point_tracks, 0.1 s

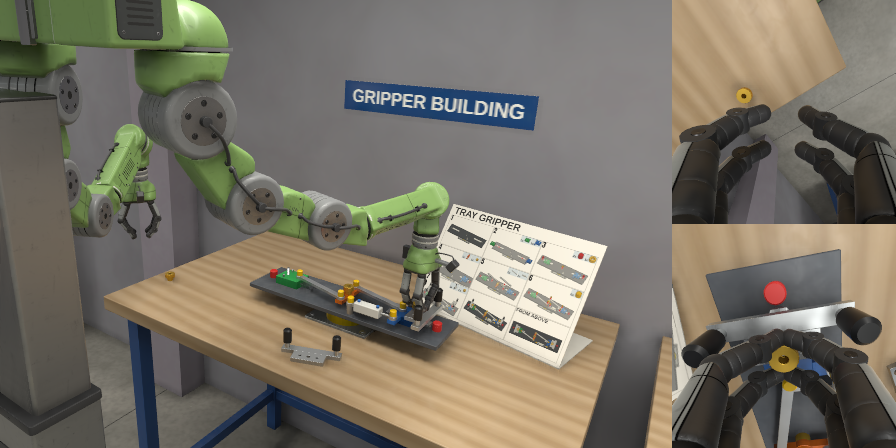R 196 189 1287, -4 95 32, -66 22 -72, 0, tips 19 -5 146, 18 5 146, -18 5 146, -18 -6 146. L -544 21 1510, -4 95 32, -92 9 -38, 23, tips 19 19 146, 18 -19 146, -18 -19 146, -18 18 146. Base. Camera 1534, 4 -95 -32
0: (422.2, 255.8, 1.248)
1: (419.6, 301.2, 1.294)
2: (415.0, 303.9, 1.280)
3: (0.019, -0.005, 0.146)
4: (0.018, 0.005, 0.146)
5: (-0.018, 0.005, 0.146)
6: (-0.018, -0.006, 0.146)
10: (136.6, 189.0, 1.472)
11: (131.7, 231.3, 1.502)
12: (147.9, 229.9, 1.519)
13: (0.019, 0.019, 0.146)
14: (0.018, -0.019, 0.146)
15: (-0.018, -0.019, 0.146)
16: (-0.018, 0.018, 0.146)
base: (0.000, 0.000, 0.000)

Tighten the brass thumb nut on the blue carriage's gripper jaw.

0: (422.5, 255.6, 1.249)
1: (421.2, 302.0, 1.291)
2: (413.8, 303.1, 1.283)
3: (0.019, 0.008, 0.139)
4: (0.018, -0.013, 0.137)
5: (-0.018, -0.015, 0.136)
6: (-0.018, 0.012, 0.137)
10: (136.6, 189.0, 1.472)
11: (131.8, 231.3, 1.502)
12: (148.0, 229.9, 1.518)
14: (0.018, -0.020, 0.146)
